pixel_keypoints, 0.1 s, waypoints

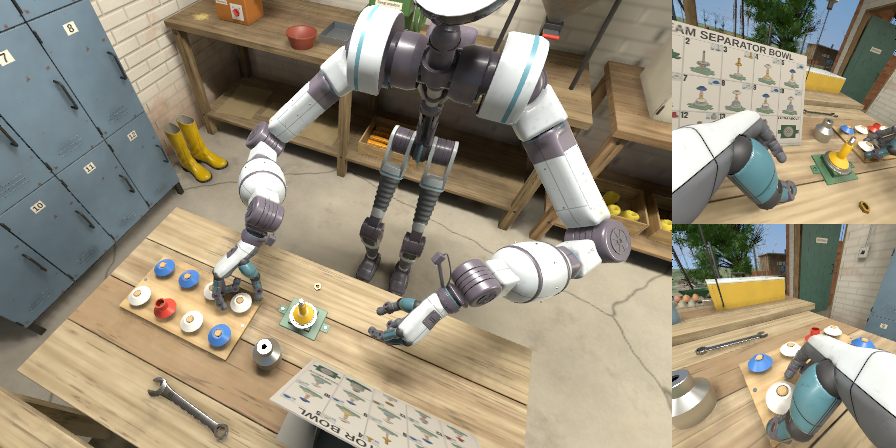R -267 212 916, 13 93 35, -95 21 -23, 47, tips 21 12 153, 22 104 155, 9 55 93. L 109 245 830, -65 19 73, 41 -72 56, 19, tips 21 -30 153, 22 -85 155, 9 -54 93. Base. Camera 899, 2 -61 -79

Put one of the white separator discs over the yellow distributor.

R394555502414607500393616502t500505500i500497500m500500500 L581645500544631502538655497t500500500i500500500m500500500 B500500500
